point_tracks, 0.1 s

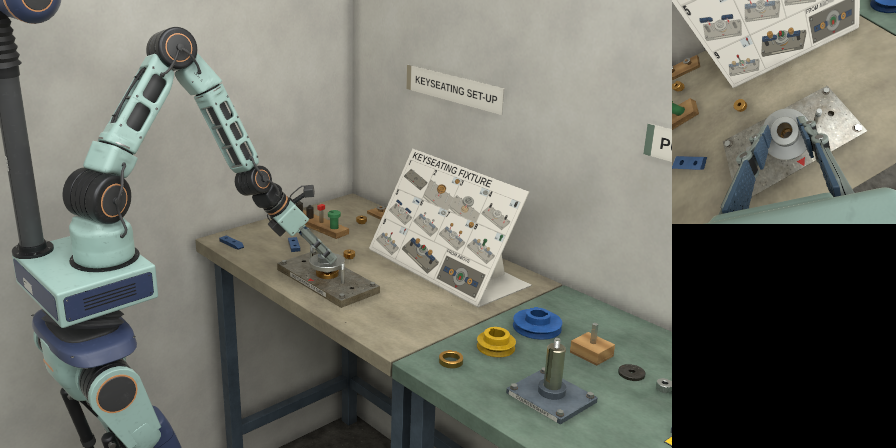R -30 70 2156, 59 61 53, 40 35 -85, 47. Base. Camera 988, -1 -92 -39
0: (294.0, 221.4, 2.092)
1: (318.0, 245.6, 2.184)
2: (328.3, 255.7, 2.127)
base: (0.000, 0.000, 0.000)

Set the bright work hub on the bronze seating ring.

0: (293.7, 222.5, 2.092)
1: (318.7, 247.2, 2.180)
2: (327.3, 255.8, 2.132)
